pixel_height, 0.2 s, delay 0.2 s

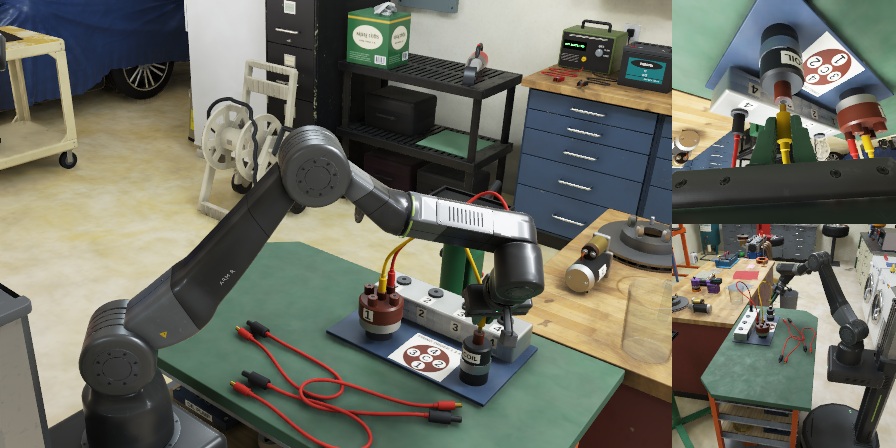R 294 750 1172, -6 78 62, -99 0 -10, 14. Base. Camera 904, 1 43 90, 100 -2 0

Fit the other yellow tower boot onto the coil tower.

R480321143500500500486
